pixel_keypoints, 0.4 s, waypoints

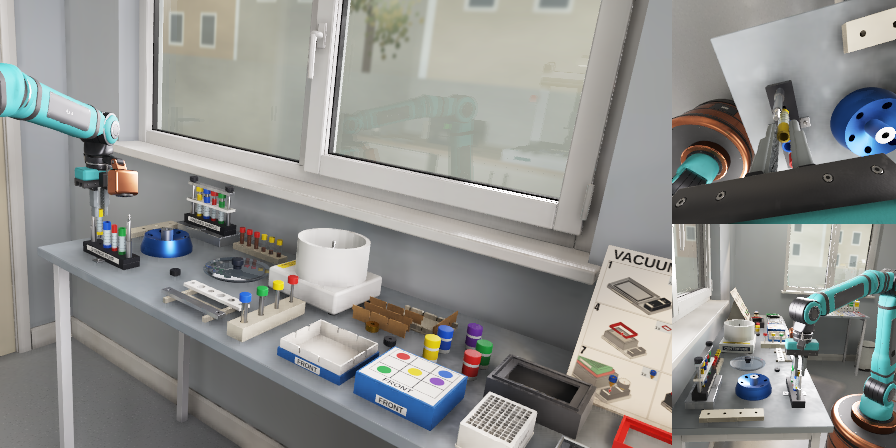R -634 -33 1465, -10 96 26, 59 -15 79, 15. Camera 533, 10 -96 -26

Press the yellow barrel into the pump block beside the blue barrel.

R264421502262487506269486498
